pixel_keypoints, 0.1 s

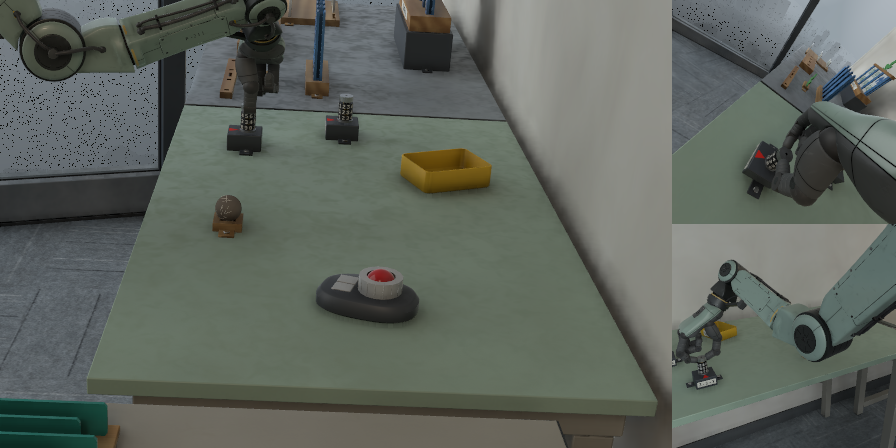R -156 -205 2029, -6 92 39, -1 -39 92, 9, tips 21 36 130, 24 74 131, 8 54 84, -13 51 75. Camera 1416, 6 -92 -38

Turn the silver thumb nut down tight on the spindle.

R416234500413333501414328499t503499499i499501500m500500500r500500500
